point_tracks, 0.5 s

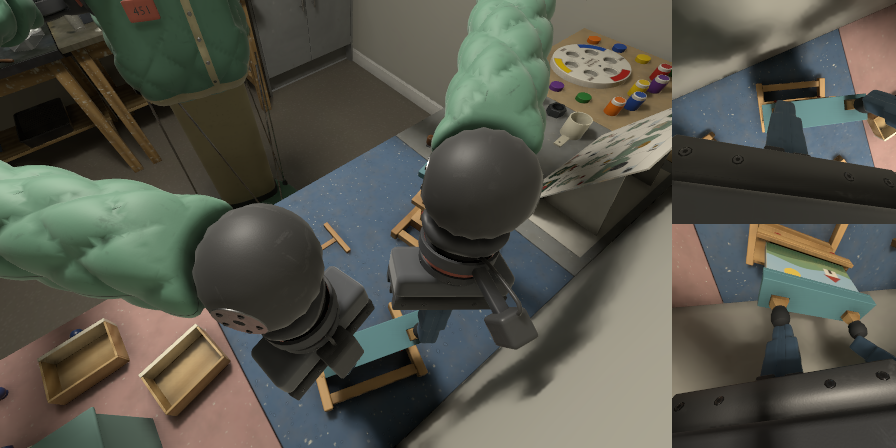R 9 160 374, 30 63 72, 66 -68 32, 0. L 112 130 389, -1 77 63, -100 0 -2, 0. Camera 691, -4 -55 -83
0: (305.8, 317.6, 0.288)
1: (337.2, 367.1, 0.371)
2: (348.4, 353.2, 0.378)
10: (450.2, 260.6, 0.313)
11: (418.6, 329.8, 0.388)
12: (435.0, 329.7, 0.389)

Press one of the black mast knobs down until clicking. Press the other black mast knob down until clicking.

0: (303.3, 313.7, 0.311)
1: (332.7, 360.9, 0.395)
2: (343.7, 347.6, 0.402)
10: (436.4, 260.3, 0.337)
11: (408.8, 325.2, 0.413)
12: (424.9, 325.1, 0.413)
